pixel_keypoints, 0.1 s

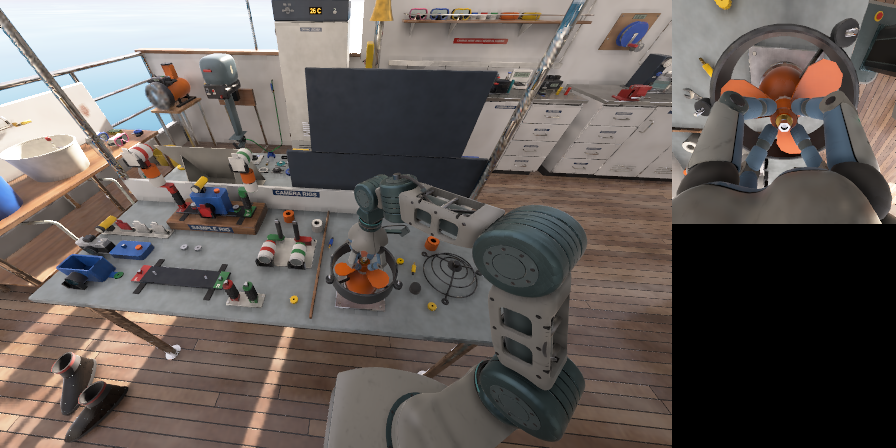R 88 114 697, 0 71 71, -72 49 -49, 34, tips 0 -27 157, 27 0 157, 0 27 157, -26 0 157. Base. Head 9 45. Camera 736, 0 -71 -71

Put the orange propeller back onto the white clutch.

R531514500534545503520561497t500496500i504500500m500504500r496500500 B500500500
